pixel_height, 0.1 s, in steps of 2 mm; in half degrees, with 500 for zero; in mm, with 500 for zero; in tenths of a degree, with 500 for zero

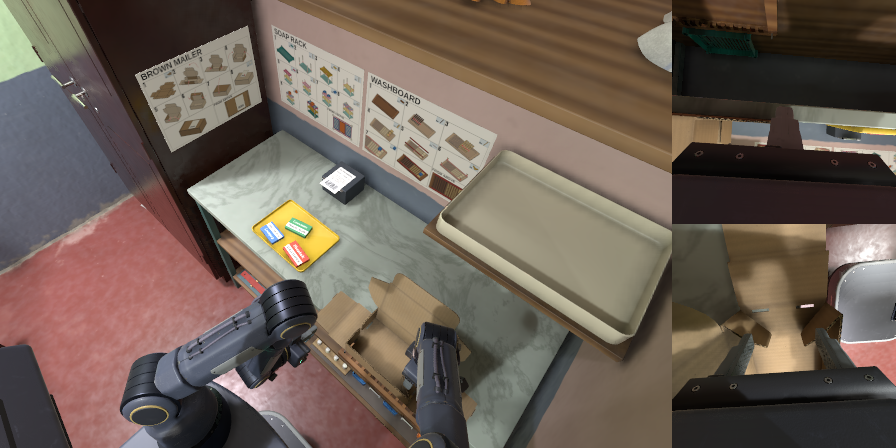R 209 972 266, 1 100 1, -69 1 -73, 76. L -70 1051 406, 60 47 64, -73 0 69, 0. Base. Camera 1845, 0 80 60, 100 0 0

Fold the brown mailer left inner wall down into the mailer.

R416372432499500500501 L311329397500500500500 B500500500
